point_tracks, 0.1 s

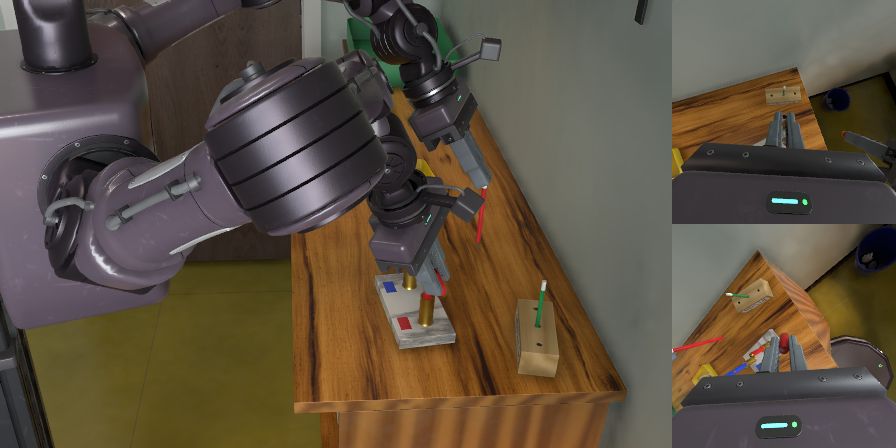R 120 66 936, 36 68 63, -44 73 -53, 13. L 189 -63 1015, 51 81 28, -33 49 -81, 5. Base. Camera 740, 1 -85 -53
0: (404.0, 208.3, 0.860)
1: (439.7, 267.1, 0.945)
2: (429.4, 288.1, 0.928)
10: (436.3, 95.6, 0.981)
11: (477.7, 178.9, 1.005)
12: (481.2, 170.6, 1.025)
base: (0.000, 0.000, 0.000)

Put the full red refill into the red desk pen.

0: (403.7, 208.2, 0.860)
1: (437.5, 271.1, 0.941)
2: (431.3, 283.8, 0.930)
10: (403.3, 92.1, 0.979)
11: (443.2, 177.3, 1.001)
12: (448.6, 168.7, 1.022)
